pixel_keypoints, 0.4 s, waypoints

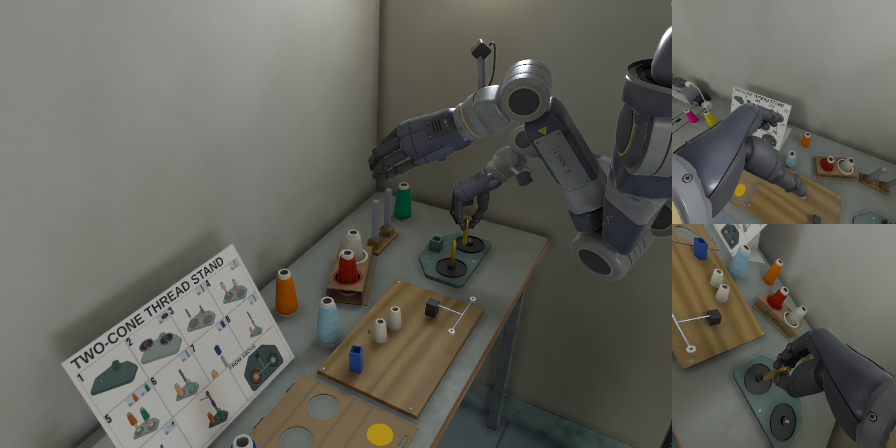R 310 -1 1350, 0 84 54, -100 -3 4, 3, tips 15 36 124, 24 54 126, 6 53 126, -10 43 56, -22 42 51. L 122 -112 960, -13 37 92, 98 -8 17, 96, tips 15 12 123, 21 -106 124, 4 -106 125, -13 -107 122, -28 -104 102. Base. Camera 865, -2 -85 -53

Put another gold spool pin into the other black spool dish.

R641418577637480575632481573t500512496i498494498m500494497r500500500l500500500 L591343500603397500538403500 B500500500
